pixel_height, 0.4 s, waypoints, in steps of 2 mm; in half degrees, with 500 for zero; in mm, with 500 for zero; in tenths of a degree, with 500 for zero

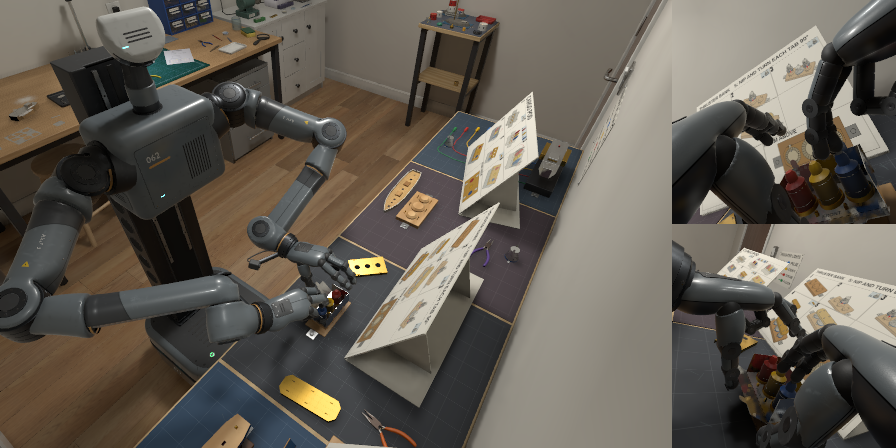R -50 788 524, 29 87 40, 87 -41 27, 60, tips 17 9 124, 27 85 125, 6 85 124, -13 40 66. L 11 784 582, 54 75 -38, -74 64 21, 96, tips 16 17 120, 29 -106 123, 6 -107 125, -13 -40 66. Base. Camera 1658, 2 70 72, 100 -3 0

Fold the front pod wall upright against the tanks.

R304307434500500501499t500500500i500500500m500498501r500500500 L337287444500500500493t502492503i500500500m500500500r500500500 B500500500
